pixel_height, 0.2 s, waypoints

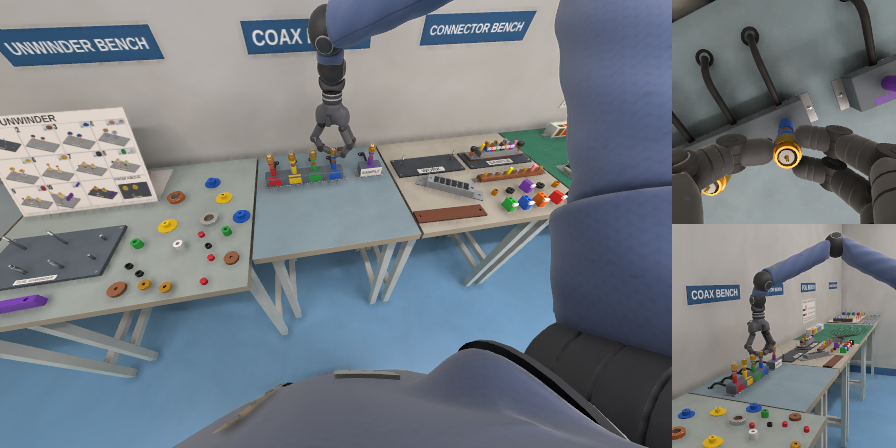R -12 457 713, 0 100 0, 96 0 -28, 15, tips 0 -19 157, 15 18 160, -15 18 160. Base. Camera 561, 0 77 64, 100 0 0

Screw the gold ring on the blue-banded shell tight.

R332153104499596499485t500504498i500495497m500494498 B499500500
